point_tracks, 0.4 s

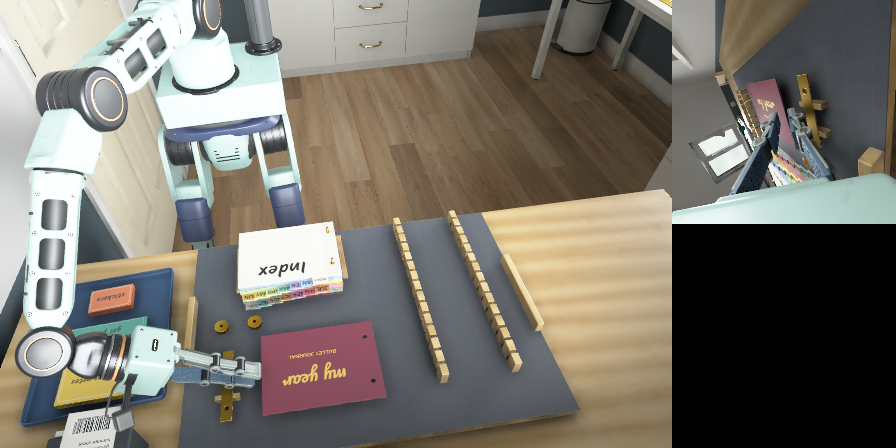R -146 241 740, 86 26 44, -49 65 58, 17. Base. Camera 745, -5 -69 -72
0: (167.8, 363.3, 0.687)
1: (248.4, 367.7, 0.729)
2: (239.7, 378.3, 0.750)
base: (0.000, 0.000, 0.000)

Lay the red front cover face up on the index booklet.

0: (176.7, 363.9, 0.691)
1: (256.2, 368.2, 0.734)
2: (247.1, 378.8, 0.755)
